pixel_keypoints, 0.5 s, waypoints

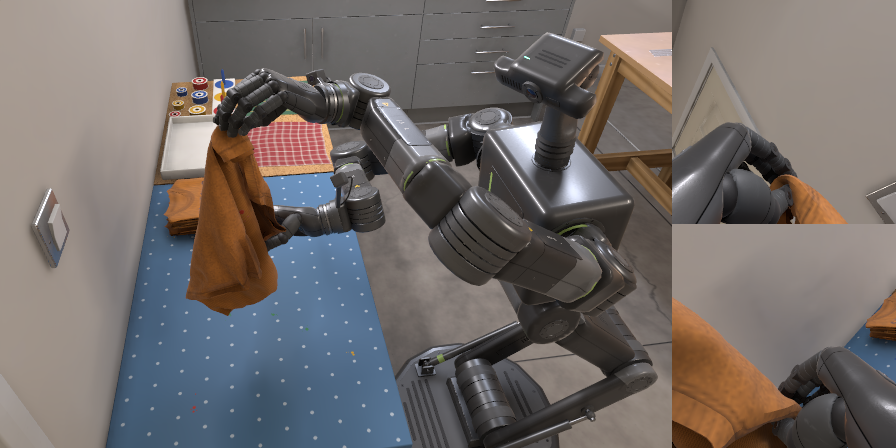R -153 45 958, -66 67 -34, -73 -46 50, 1, tips 16 43 121, 21 58 124, 4 60 124, -12 58 122, -28 61 110. L -152 -140 735, -79 61 -8, 34 54 77, 0, tips 14 -45 122, 22 -59 126, 4 -58 125, -12 -53 122, -28 -55 109. Base. Camera 1714, 2 -75 -66

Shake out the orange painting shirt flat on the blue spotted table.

R460470500419536502414530499t503522490i499486495m500492498r500497500l500497500 L459278500396359500389344500t505475487i499520492m501508496r500499500l500499500 B500500500
